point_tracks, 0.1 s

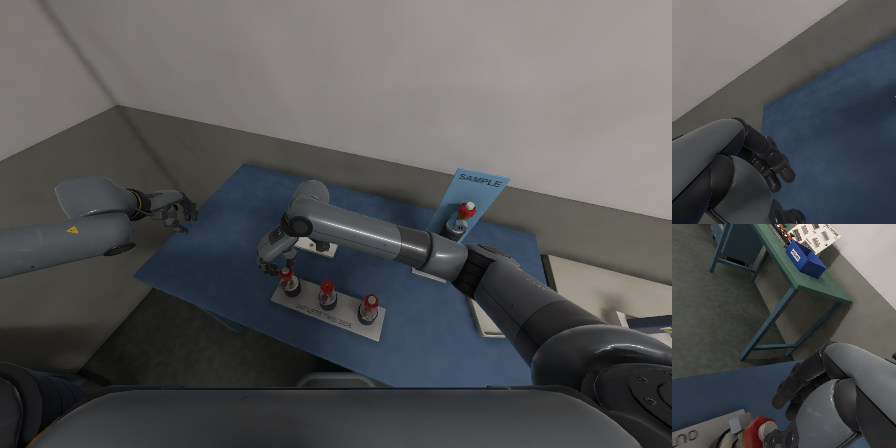R -142 113 586, 1 62 78, -94 27 -20, 20, tips 17 28 124, 25 65 125, 6 64 125, -13 42 58. L -401 -3 603, 0 62 79, -1 79 -62, 27, tips 17 -25 124, 25 -68 124, 6 -69 124, -13 -40 67. Base. Head 0 52. Camera 696, 0 -62 -79
0: (269.6, 240.5, 0.492)
1: (288.1, 263.8, 0.591)
2: (272.9, 268.6, 0.582)
3: (0.017, 0.028, 0.124)
4: (0.025, 0.065, 0.125)
5: (0.006, 0.064, 0.125)
6: (-0.013, 0.042, 0.058)
10: (158.6, 189.2, 0.508)
11: (182.3, 228.9, 0.588)
12: (189.7, 215.3, 0.617)
13: (0.017, -0.025, 0.124)
14: (0.025, -0.068, 0.124)
15: (0.006, -0.069, 0.124)
16: (-0.013, -0.040, 0.067)
base: (0.000, 0.000, 0.000)
head: (0.000, 0.907)

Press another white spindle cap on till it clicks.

0: (263.8, 241.7, 0.490)
1: (284.1, 264.7, 0.588)
2: (267.4, 269.9, 0.579)
3: (0.017, 0.026, 0.124)
4: (0.025, 0.067, 0.125)
5: (0.006, 0.067, 0.125)
6: (-0.013, 0.041, 0.064)
10: (158.4, 189.2, 0.508)
11: (182.2, 229.0, 0.588)
12: (189.6, 215.3, 0.617)
14: (0.026, -0.069, 0.124)
15: (0.006, -0.068, 0.124)
